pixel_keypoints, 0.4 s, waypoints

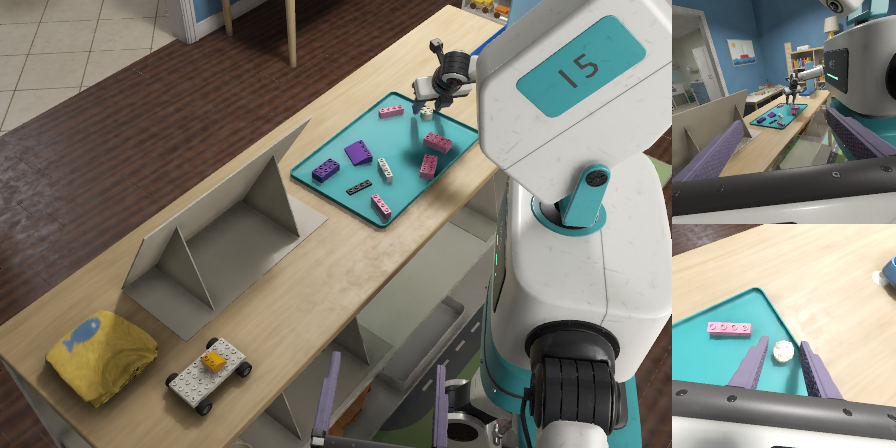R 232 -297 1741, -12 17 98, 98 -15 14, 47. L 68 195 909, 15 -67 73, 99 11 -10, 128. Base. Camera 1099, 0 -68 -73

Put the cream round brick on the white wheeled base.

R602300500584326501595323498 L540839500605728500495706500 B500500500
